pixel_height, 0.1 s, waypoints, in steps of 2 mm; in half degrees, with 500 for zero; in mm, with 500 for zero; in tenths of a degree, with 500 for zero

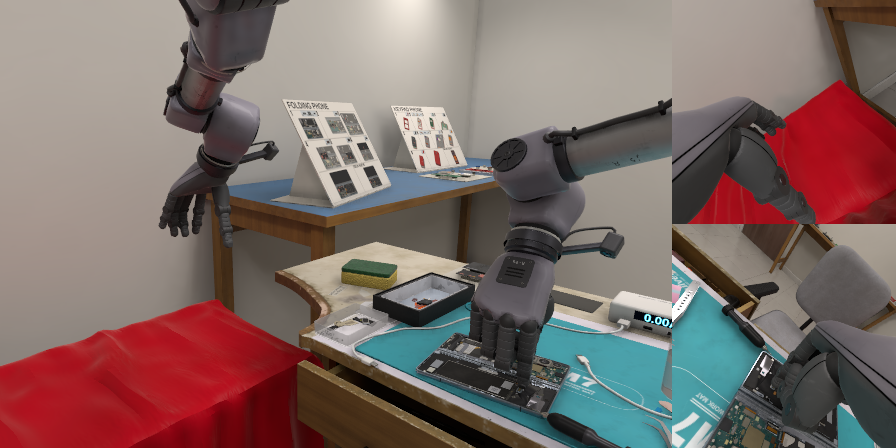R 216 293 492, 0 100 0, -59 0 -81, 0, tips 21 44 80, 20 47 124, 5 43 75, -11 40 66, -27 38 60. L -221 213 806, 0 100 0, 74 0 -67, 96, tips 15 12 123, 26 -105 124, 5 -106 125, -16 -106 122, -40 -102 103. Base. Camera 1077, 0 23 97, 100 -2 0

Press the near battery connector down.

R516370393500501501500t501501501i500500500m500500500r500500500l500499500 L207234432 B500500500
